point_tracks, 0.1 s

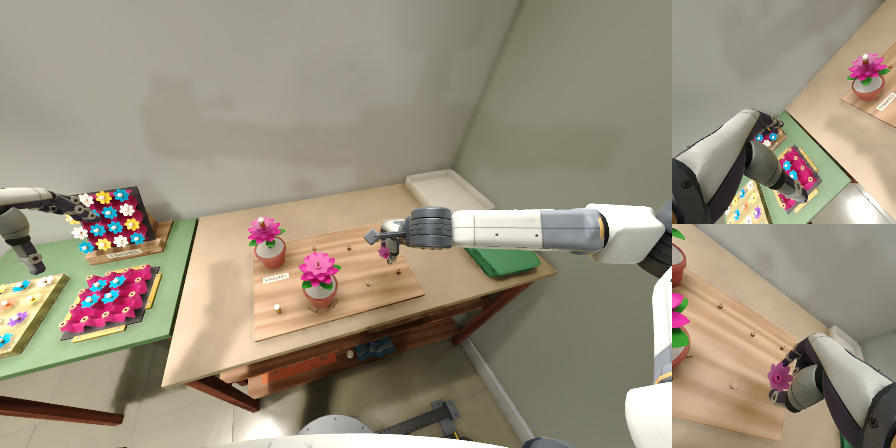R 139 75 613, 0 71 71, -15 -70 70, 25, tips 15 19 125, 15 74 126, 6 43 72, -10 41 65, -22 39 59. L -483 28 402, 0 71 71, 2 71 -71, 96, tips 15 12 123, 21 -106 124, 4 -106 125, -13 -107 122, -28 -104 102. Base. Head -1 45. Camera 638, 0 -71 -71
0: (394.3, 218.8, 0.528)
1: (388.4, 256.9, 0.597)
2: (383.4, 244.0, 0.628)
3: (0.015, 0.019, 0.125)
4: (0.015, 0.074, 0.126)
5: (0.006, 0.043, 0.072)
6: (-0.010, 0.041, 0.065)
7: (-0.022, 0.039, 0.059)
10: (-6.9, 182.9, 0.317)
11: (35.3, 265.9, 0.361)
12: (89.8, 216.5, 0.443)
13: (0.015, 0.012, 0.123)
14: (0.021, -0.106, 0.124)
15: (0.004, -0.106, 0.125)
16: (-0.013, -0.107, 0.122)
17: (-0.028, -0.104, 0.102)
base: (0.000, 0.000, 0.000)
head: (-0.017, 0.786)

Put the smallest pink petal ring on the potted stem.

0: (375.6, 213.7, 0.494)
1: (371.1, 254.4, 0.564)
2: (368.7, 241.5, 0.594)
3: (0.015, 0.020, 0.125)
4: (0.015, 0.072, 0.126)
5: (0.006, 0.043, 0.073)
7: (-0.021, 0.039, 0.059)
10: (-6.8, 182.9, 0.317)
11: (35.4, 265.9, 0.361)
12: (89.8, 216.5, 0.443)
head: (-0.015, 0.786)
